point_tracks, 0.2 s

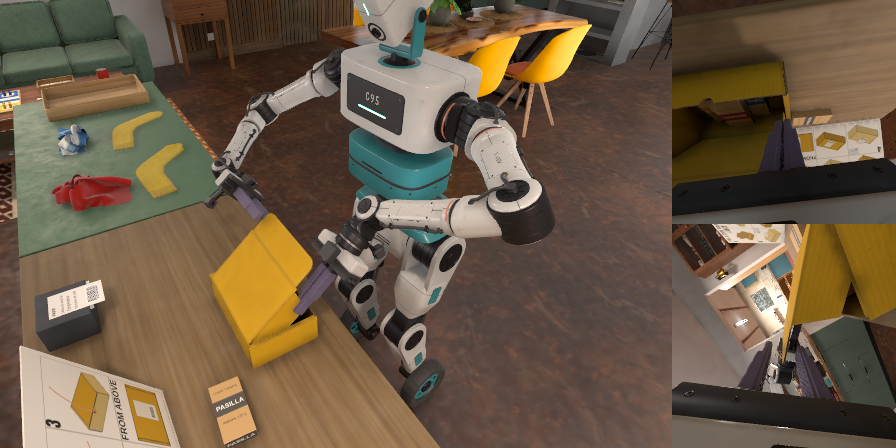R -173 -13 1016, 54 52 -66, 52 41 75, 40. L -80 178 910, -62 78 12, 54 53 -66, 2. Base. Camera 818, 0 -79 -62
0: (243.1, 194.0, 1.096)
1: (254.5, 212.3, 0.994)
2: (270.7, 222.9, 1.039)
10: (332.3, 263.0, 0.895)
11: (300.4, 309.2, 0.903)
12: (295.5, 302.5, 0.917)
base: (0.000, 0.000, 0.000)

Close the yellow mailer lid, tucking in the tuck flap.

0: (243.6, 194.4, 1.093)
1: (255.1, 213.0, 0.991)
2: (271.3, 223.6, 1.036)
10: (332.1, 263.3, 0.895)
11: (300.1, 309.2, 0.904)
12: (295.6, 303.0, 0.917)
